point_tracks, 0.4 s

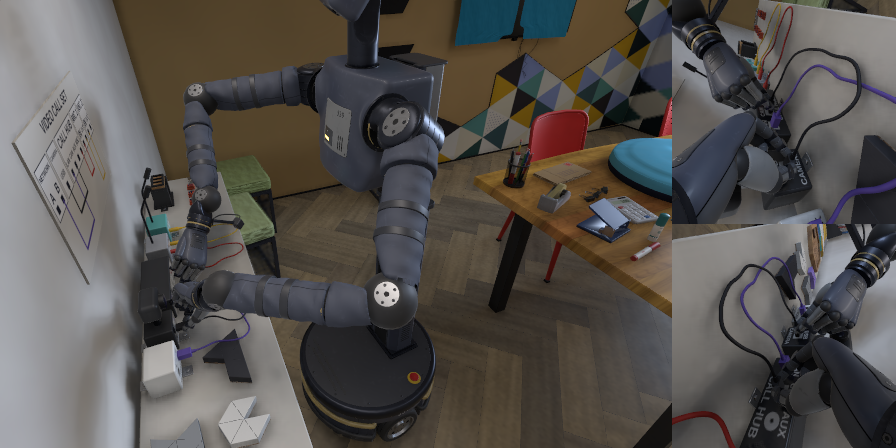R -390 150 966, -53 80 26, 38 50 -78, 2, tips 16 36 124, 16 61 126, 7 45 63, -10 43 56, -22 42 51. L -340 223 861, -53 78 33, 35 55 -76, 2, tips 16 -35 124, 17 -60 126, 7 -45 63, -10 -43 56, -22 -42 51. Base. Camera 710, -2 -82 -57
0: (203.0, 244.7, 0.935)
1: (182.0, 279.1, 0.975)
2: (182.5, 284.4, 0.958)
3: (0.016, 0.036, 0.124)
4: (0.016, 0.061, 0.126)
5: (0.007, 0.045, 0.063)
6: (-0.010, 0.043, 0.056)
7: (-0.022, 0.042, 0.051)
10: (207.4, 282.3, 0.821)
11: (185.6, 324.6, 0.852)
12: (185.1, 317.2, 0.869)
13: (0.016, -0.035, 0.124)
14: (0.017, -0.060, 0.126)
15: (0.007, -0.045, 0.063)
16: (-0.010, -0.043, 0.056)
17: (-0.022, -0.042, 0.051)
base: (0.000, 0.000, 0.000)

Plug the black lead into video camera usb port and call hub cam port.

0: (199.3, 247.8, 0.940)
1: (178.3, 281.8, 0.979)
2: (178.6, 286.8, 0.964)
3: (0.018, 0.069, 0.108)
4: (0.022, 0.026, 0.108)
10: (204.8, 286.8, 0.821)
11: (182.8, 328.6, 0.853)
12: (182.4, 322.0, 0.868)
13: (0.016, -0.068, 0.108)
14: (0.022, -0.025, 0.108)
17: (-0.021, -0.042, 0.051)
